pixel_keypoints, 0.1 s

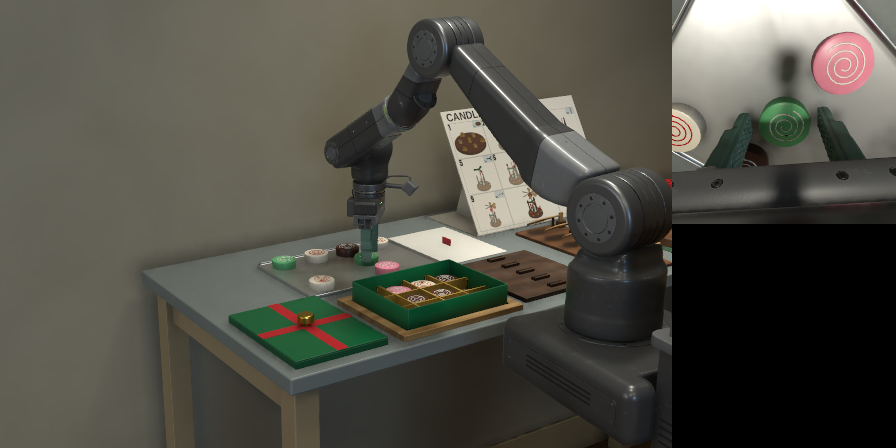R 70 57 2082, 1 96 29, -21 28 -94, 62. Base. Camera 685, -1 -96 -29

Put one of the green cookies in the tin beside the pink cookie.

R532458500 B500500500
